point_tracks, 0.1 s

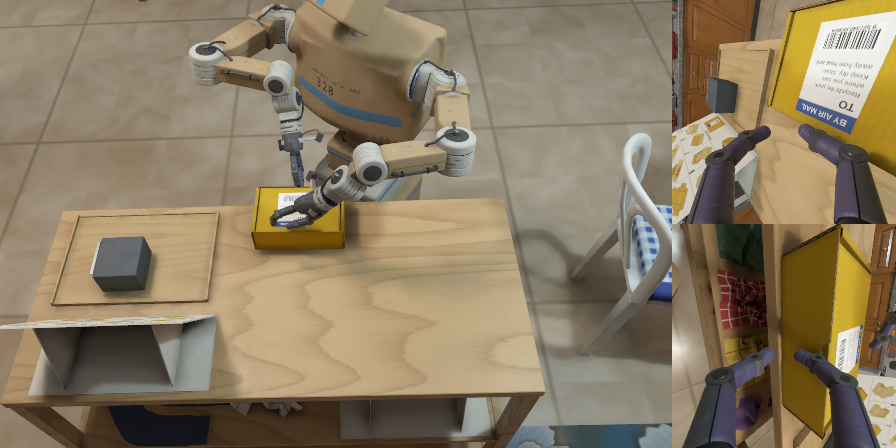R -101 -108 1667, 14 98 16, -9 18 -98, 22, tips 0 -19 146, 0 19 147. L -132 0 1493, -68 38 63, 72 15 68, 32, tips 0 25 146, 0 -23 146. Base. Camera 2163, -4 -59 -81
0: (292.2, 141.5, 1.648)
1: (299.9, 183.5, 1.688)
2: (297.7, 185.2, 1.647)
3: (0.000, -0.019, 0.146)
4: (0.000, 0.019, 0.147)
10: (313.5, 203.6, 1.417)
11: (290.0, 224.3, 1.510)
12: (274.0, 221.3, 1.475)
13: (0.000, 0.025, 0.146)
14: (0.000, -0.023, 0.146)
base: (0.000, 0.000, 0.000)

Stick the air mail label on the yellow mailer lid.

0: (292.2, 144.5, 1.642)
1: (299.9, 186.6, 1.682)
2: (297.7, 188.4, 1.640)
3: (0.000, -0.020, 0.147)
10: (313.6, 203.2, 1.418)
11: (289.9, 224.1, 1.511)
12: (274.3, 221.3, 1.476)
13: (0.000, 0.024, 0.146)
14: (0.000, -0.024, 0.147)
